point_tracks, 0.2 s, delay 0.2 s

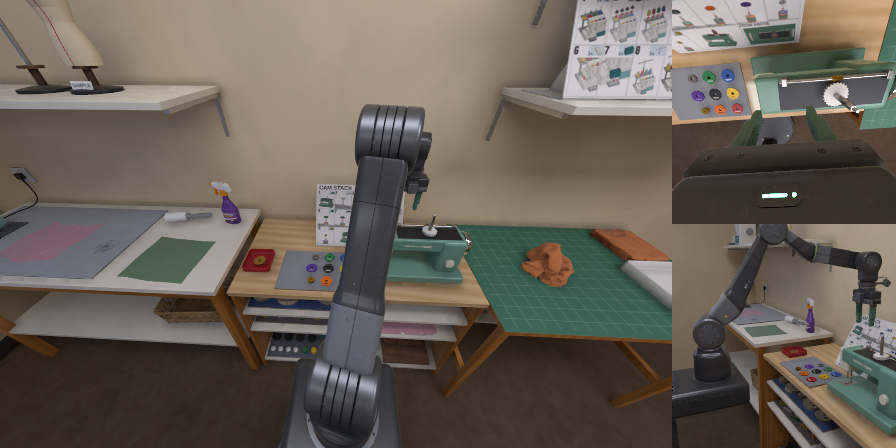R 252 -65 821, 0 79 61, 100 2 -4, 63. Base. Camera 776, 0 -79 -62
0: (410.3, 175.0, 0.747)
1: (392.3, 204.9, 0.822)
2: (415.1, 205.4, 0.819)
base: (0.000, 0.000, 0.000)

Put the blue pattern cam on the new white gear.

0: (379.8, 177.2, 0.769)
1: (364.8, 206.0, 0.844)
2: (386.9, 206.6, 0.841)
